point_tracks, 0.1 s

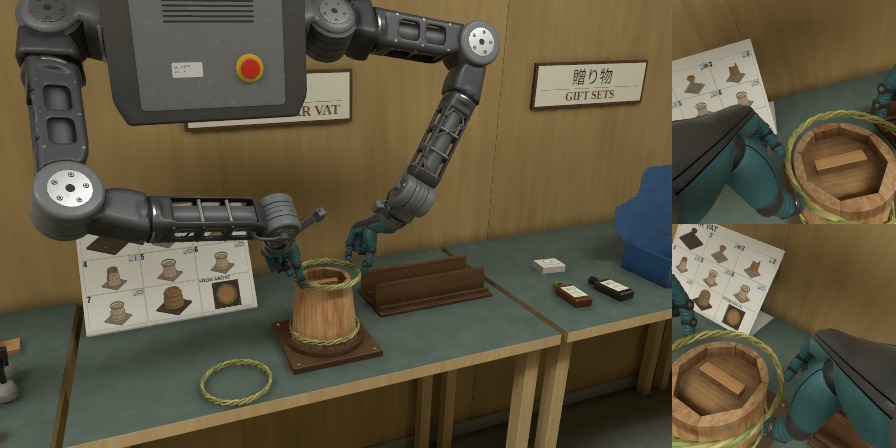R 47 92 1259, -26 95 19, -50 -30 81, 33, tips 15 14 125, 15 80 125, 7 44 74, -10 40 66. L -91 115 1186, 29 84 47, 50 29 -82, 32, tips 15 -14 125, 15 -79 125, 6 -44 74, -10 -40 66. Base. Camera 692, -1 -94 -33
0: (369.5, 213.6, 1.236)
1: (361.5, 266.8, 1.237)
2: (349.4, 258.7, 1.280)
3: (0.015, 0.014, 0.125)
4: (0.015, 0.080, 0.125)
5: (0.007, 0.044, 0.074)
6: (-0.010, 0.040, 0.066)
10: (275.0, 230.2, 1.130)
11: (298.8, 280.1, 1.165)
12: (288.4, 271.4, 1.207)
13: (0.015, -0.014, 0.125)
14: (0.015, -0.079, 0.125)
15: (0.006, -0.044, 0.074)
16: (-0.010, -0.040, 0.066)
base: (0.000, 0.000, 0.000)

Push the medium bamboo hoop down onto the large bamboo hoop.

0: (365.2, 222.1, 1.242)
1: (355.4, 273.8, 1.249)
2: (347.0, 267.8, 1.279)
3: (0.019, 0.016, 0.125)
4: (0.017, 0.074, 0.125)
10: (272.9, 239.9, 1.140)
11: (295.6, 287.2, 1.182)
12: (288.2, 280.8, 1.212)
13: (0.024, -0.018, 0.124)
14: (0.016, -0.079, 0.125)
